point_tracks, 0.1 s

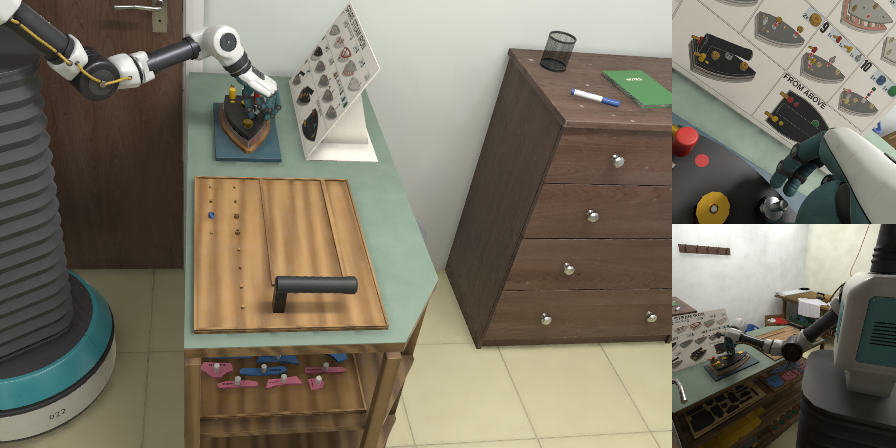R -197 -286 1808, -14 78 61, 98 4 17, 23, tips 9 27 124, 24 64 125, 6 65 125, -10 40 66, -22 39 59. Base. Camera 979, 13 -78 -61
0: (262.0, 69.9, 1.735)
1: (250.3, 111.9, 1.804)
2: (267.1, 113.0, 1.812)
3: (0.009, 0.027, 0.124)
4: (0.024, 0.064, 0.125)
5: (0.006, 0.065, 0.125)
6: (-0.010, 0.040, 0.066)
7: (-0.022, 0.039, 0.059)
base: (0.000, 0.000, 0.000)

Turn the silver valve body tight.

0: (259.2, 65.9, 1.750)
1: (248.0, 107.6, 1.820)
2: (264.2, 108.6, 1.827)
3: (0.016, 0.028, 0.124)
4: (0.024, 0.065, 0.125)
5: (0.006, 0.066, 0.126)
6: (-0.010, 0.040, 0.065)
7: (-0.021, 0.039, 0.059)
base: (0.000, 0.000, -0.001)
